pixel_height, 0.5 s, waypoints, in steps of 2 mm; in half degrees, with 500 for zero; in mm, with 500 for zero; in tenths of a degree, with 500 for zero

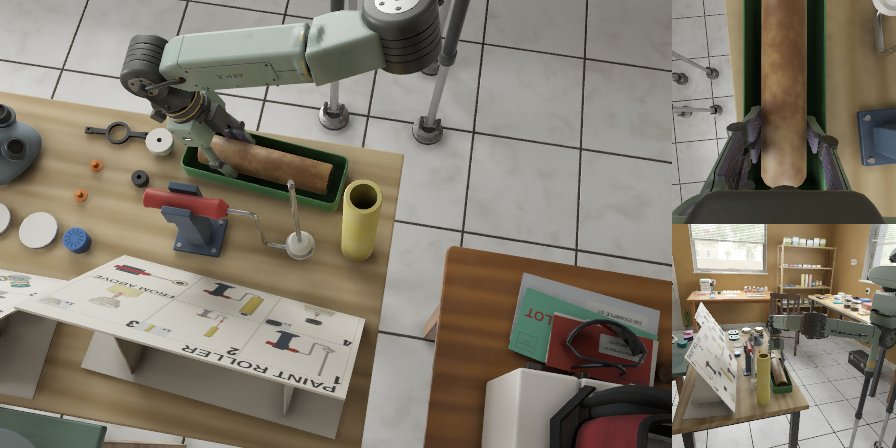R -171 994 485, 36 93 -10, -27 0 -96, 52. Base. Camera 1790, 1 94 34, 100 -1 0

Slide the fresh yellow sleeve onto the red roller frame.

R233152400501499500515 B500500500
